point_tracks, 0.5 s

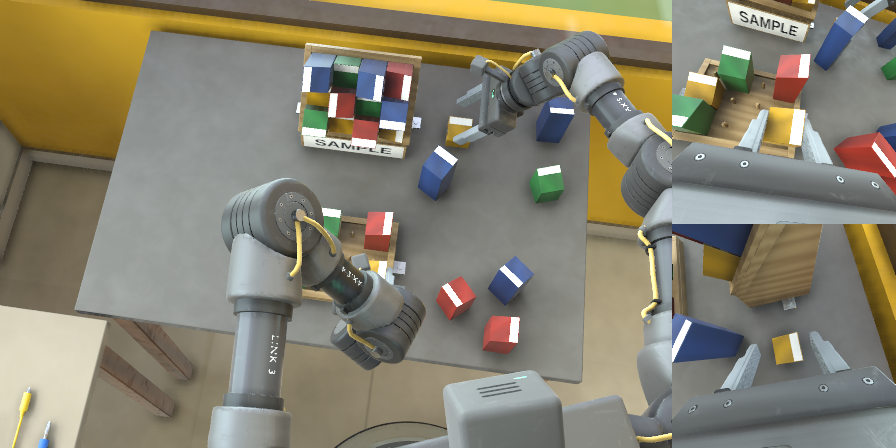R 236 -193 1471, -53 24 81, 14 -92 36, 70. L 63 84 1347, 11 -39 91, 99 14 -6, 43. Base. Camera 1366, 0 -37 -93
0: (508.0, 95.2, 1.374)
1: (460.1, 140.5, 1.455)
2: (464.0, 98.2, 1.488)
10: (366.5, 306.9, 1.237)
11: (390.4, 274.9, 1.345)
12: (353.5, 269.5, 1.349)
base: (0.000, 0.000, 0.000)

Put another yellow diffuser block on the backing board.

0: (507.2, 95.1, 1.374)
1: (459.4, 140.5, 1.455)
2: (463.2, 98.2, 1.488)
10: (366.4, 309.0, 1.245)
11: (384.9, 276.4, 1.353)
12: (358.1, 272.6, 1.356)
